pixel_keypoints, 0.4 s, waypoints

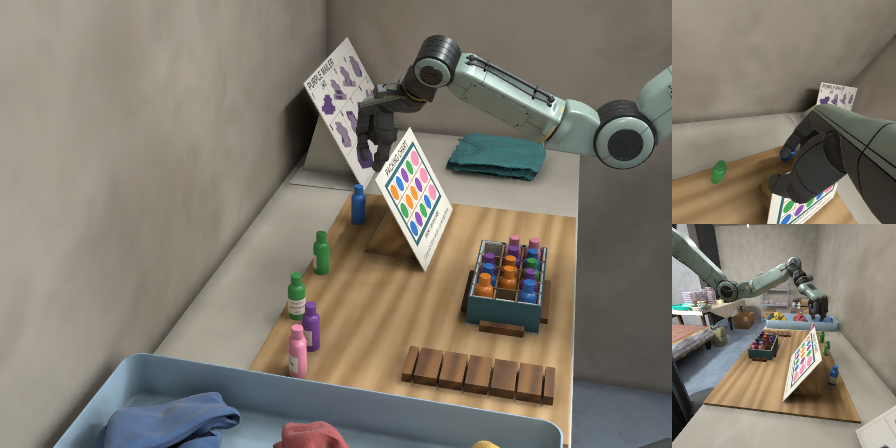R 69 -129 1666, -15 89 43, -44 -45 78, 16, tips 20 31 149, 21 81 150, 8 52 89, -13 48 80. Base. Camera 908, 0 -89 -46

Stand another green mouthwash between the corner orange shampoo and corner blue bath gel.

R534310502528405501518392503t500500500i500500500m500500500r500500500 B500500500
